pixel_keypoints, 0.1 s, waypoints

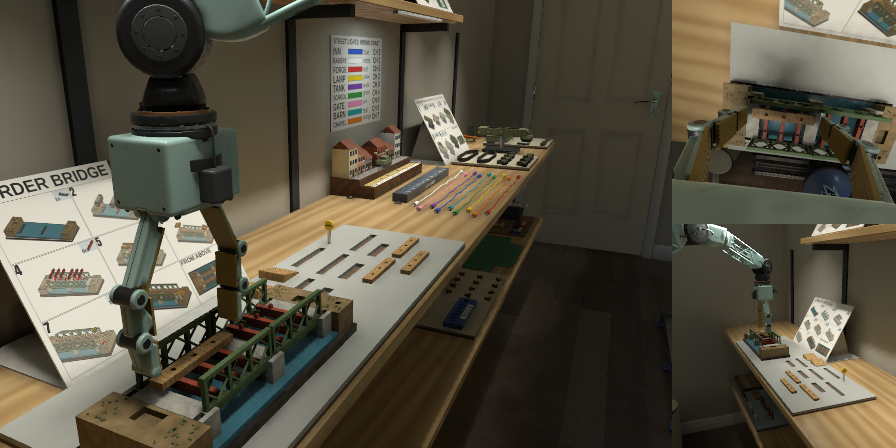R -173 131 661, 0 96 29, 44 -26 86, 136. Camera 430, 0 -96 -29

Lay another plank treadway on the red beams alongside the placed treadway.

R369476537331656535413582535
